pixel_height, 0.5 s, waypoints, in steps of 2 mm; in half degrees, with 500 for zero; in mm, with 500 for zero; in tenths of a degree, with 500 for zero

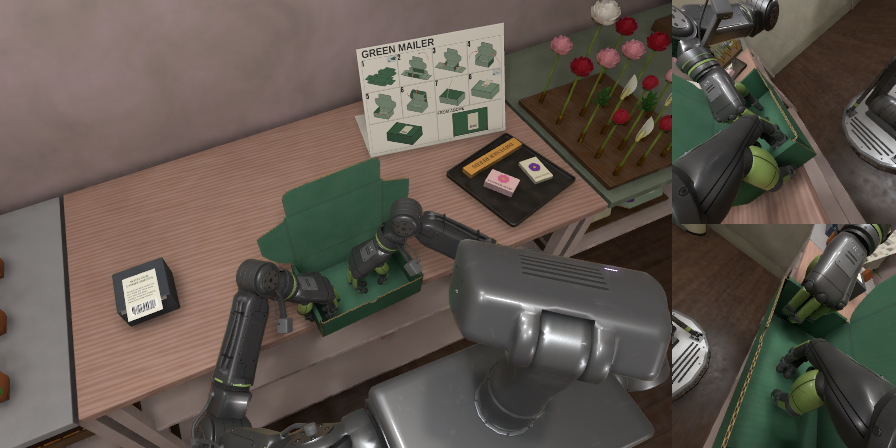R 30 965 547, 15 99 4, -96 16 -22, 24, tips 15 28 124, 24 68 126, 6 66 125, -10 40 66, -22 39 59. L -92 952 465, -2 100 -3, -93 -3 -36, 18, tips 16 -29 124, 23 -63 124, 6 -62 123, -11 -48 62, -21 -42 51. Base. Camera 1806, -5 80 60, 100 6 0

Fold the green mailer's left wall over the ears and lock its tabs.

R374285413501500496505t500500500i501509502m500501501r500500500l500500500 L316311432501498498482t503466485i498510497m500511494r500502498l500500500 B500500500
